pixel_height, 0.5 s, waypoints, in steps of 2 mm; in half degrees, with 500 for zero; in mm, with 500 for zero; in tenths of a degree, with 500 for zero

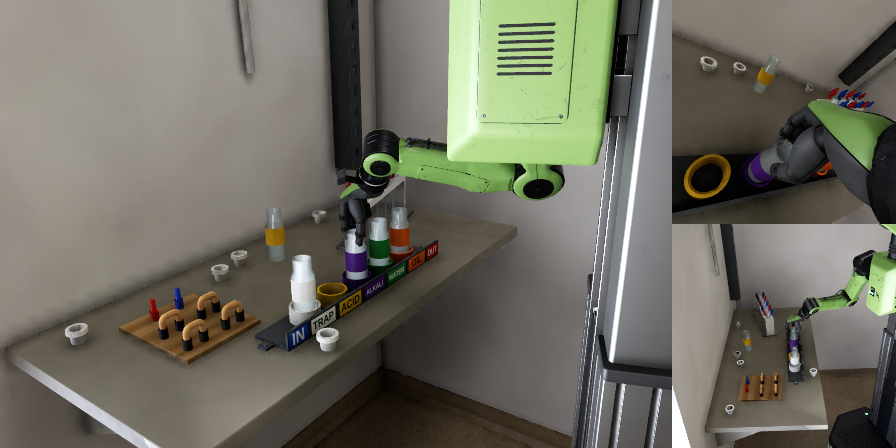R 21 437 1170, -1 100 0, -34 0 94, 28, tips 16 24 124, 25 67 126, 7 67 125, -11 43 56. Base. Camera 1344, -1 33 94, 100 4 0

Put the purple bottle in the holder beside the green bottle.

R354234454500500500509t500495500i500505501m500505500r500500500 B500500500
